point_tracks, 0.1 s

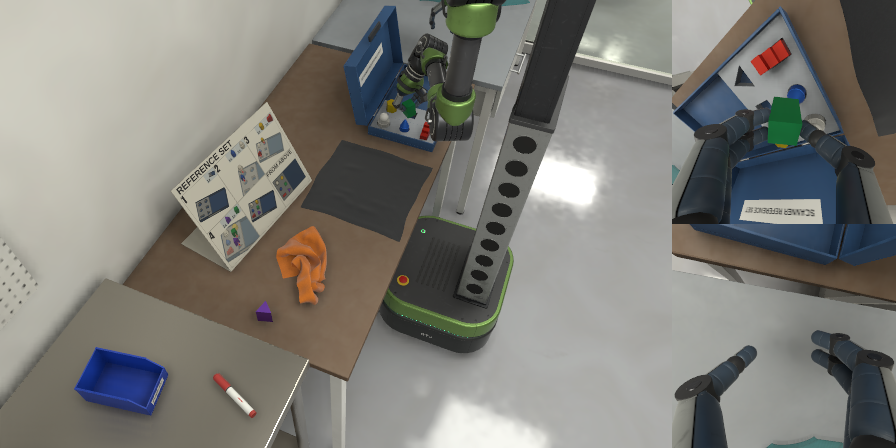R 408 -751 2146, -23 64 73, -96 -26 -8, 60, tips 0 -39 145, 12 38 146, -12 38 146. L 241 -394 1862, 9 39 92, -86 49 -13, 26, tips 0 22 145, 12 -21 146, -12 -21 146. Base. Camera 1363, -1 -62 -78
0: (454.3, -3.7, 2.058)
1: (452.1, 28.7, 2.149)
2: (432.3, 22.8, 2.143)
3: (0.000, -0.039, 0.145)
4: (0.012, 0.038, 0.146)
5: (-0.012, 0.038, 0.146)
10: (409.1, 81.2, 1.752)
11: (402.0, 107.0, 1.859)
12: (413.8, 100.5, 1.865)
13: (0.000, 0.022, 0.145)
14: (0.012, -0.021, 0.146)
15: (-0.012, -0.021, 0.146)
base: (0.000, 0.000, 0.000)

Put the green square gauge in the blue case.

0: (454.3, -3.7, 2.057)
1: (452.2, 28.8, 2.148)
2: (432.2, 22.8, 2.142)
10: (411.1, 76.6, 1.774)
11: (405.5, 100.9, 1.883)
12: (414.6, 98.6, 1.883)
13: (0.000, 0.003, 0.138)
14: (0.012, -0.004, 0.140)
15: (-0.012, -0.005, 0.140)
